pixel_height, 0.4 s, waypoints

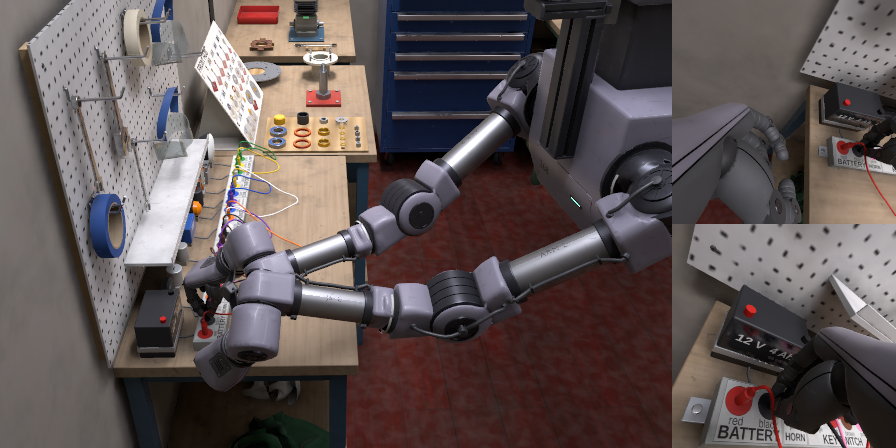R -261 944 1077, -2 100 5, -93 -4 36, 2, tips 15 38 124, 21 55 125, 5 55 126, -12 43 55, -28 40 51. L -182 873 889, 15 62 77, 83 -50 25, 10, tips 16 -28 108, 22 -64 109, 5 -43 74, -11 -40 66, -27 -37 59. Base. Camera 1000, 0 56 83, 100 0 0

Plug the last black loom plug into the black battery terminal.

R212317036500500499498t505534482i499482492m500481489r500500500l500499500 L230350127500500500499t500500500i500500500m500500500r500500500l499500499 B500500500
